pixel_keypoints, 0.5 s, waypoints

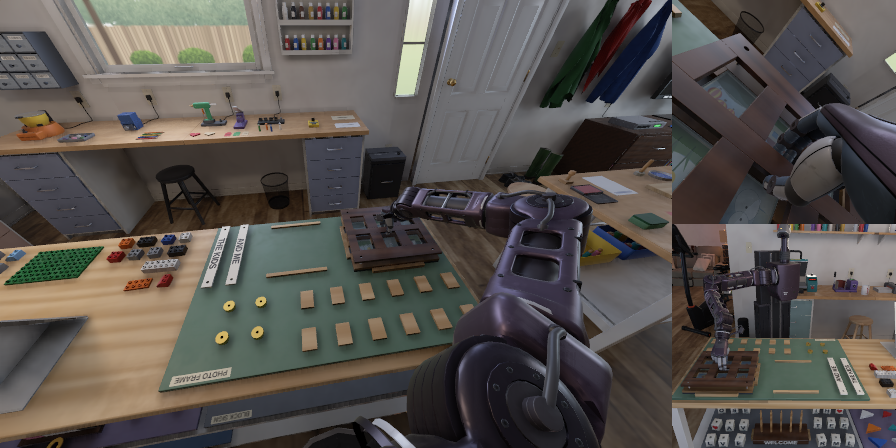R 168 16 752, 2 75 66, -14 -65 75, 19, tips 12 23 104, 20 55 105, 5 55 105, -9 35 47, -18 35 43. Base. Camera 564, 0 -76 -66

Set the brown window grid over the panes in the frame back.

R553467511550514517547506502t501516495i499490497m499492497r500500500l500500500 B500500500
